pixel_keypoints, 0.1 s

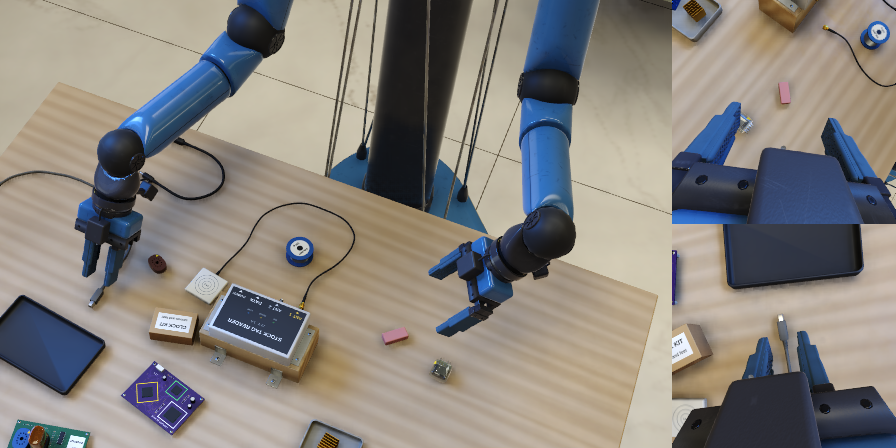R -392 81 1682, -25 86 44, -91 -37 20, 31. L 170 120 1595, -62 48 62, -6 -82 57, 94. Base. Camera 1495, 5 -57 -82

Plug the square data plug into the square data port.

R276496507277595507253579506 L660562500 B500500500
